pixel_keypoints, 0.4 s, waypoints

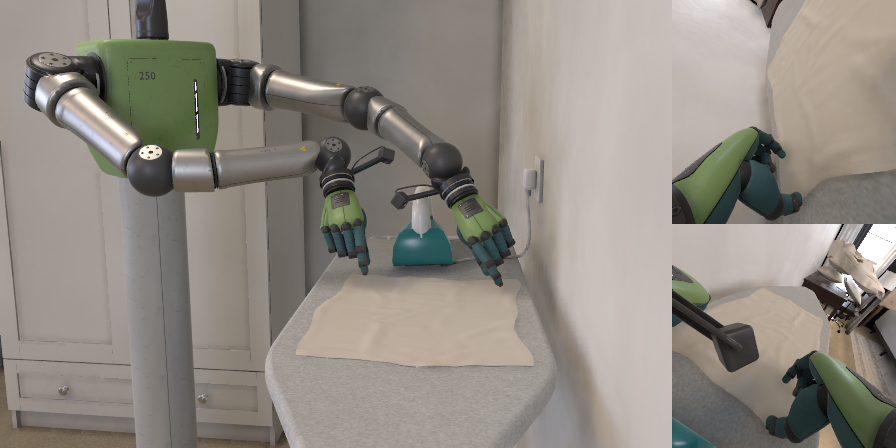R 51 70 1298, 27 95 15, -8 18 -98, 33, tips 15 14 125, 15 80 126, 6 43 74, -10 40 66, -22 39 60. L 271 86 1255, 42 88 21, -8 -19 98, 34, tips 15 -13 124, 15 -81 125, 6 -44 74, -10 -40 66, -21 -39 60. Camera 1219, -1 -98 -18

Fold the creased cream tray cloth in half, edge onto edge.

R510469499528559499527570499t500500500i501501500m500500500r500500500l500500500 L628490497650575495658587499t500500500i500500500m500500500r501500500l500500500
